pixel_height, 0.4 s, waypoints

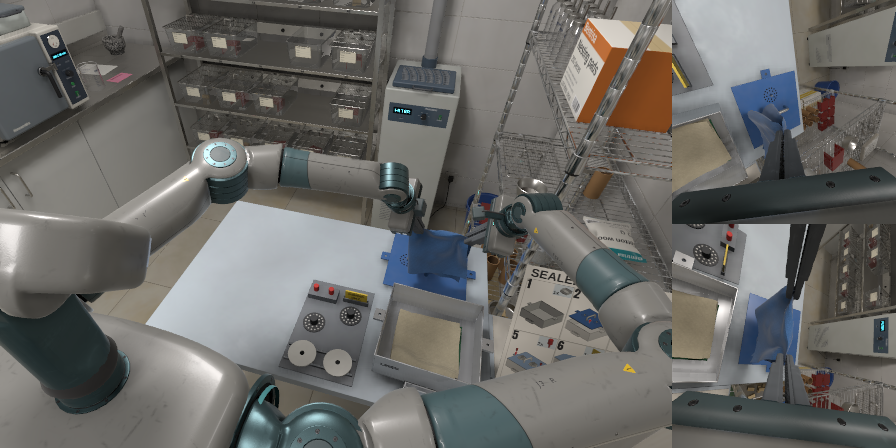R 359 680 692, -13 83 54, 26 -50 82, 5. L 231 680 732, 42 83 37, 26 -50 83, 3. Base. Camera 912, 1 68 74, 100 -2 0

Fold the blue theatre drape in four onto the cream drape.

R467250201500500500499 L415239198500501500501 B500500500
